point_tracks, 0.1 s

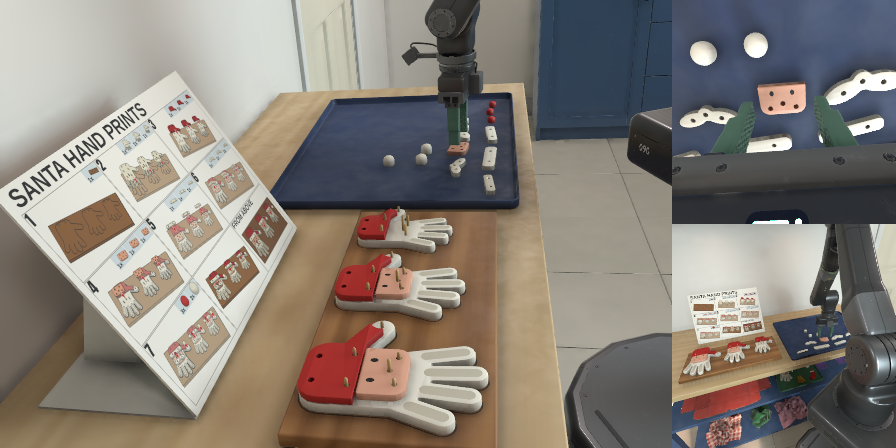R 230 -173 1277, 11 88 46, 35 -46 81, 59. Base. Camera 497, -10 -88 -46
0: (455.7, 68.2, 1.222)
1: (453.0, 138.7, 1.245)
2: (461.5, 123.9, 1.309)
base: (0.000, 0.000, 0.000)

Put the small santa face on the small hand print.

0: (456.5, 71.9, 1.224)
1: (453.7, 142.2, 1.247)
2: (462.2, 127.2, 1.311)
